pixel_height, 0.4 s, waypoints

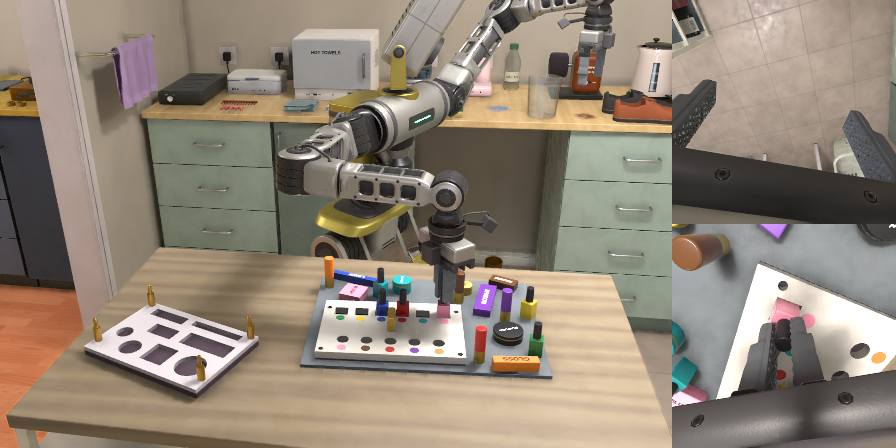R 190 665 1129, 1 100 0, 48 0 -88, 13. L 658 412 1799, 0 100 0, 61 0 79, 110. Base. Camera 738, -1 42 91, 100 2 0

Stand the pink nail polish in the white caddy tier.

R443295066500500500496
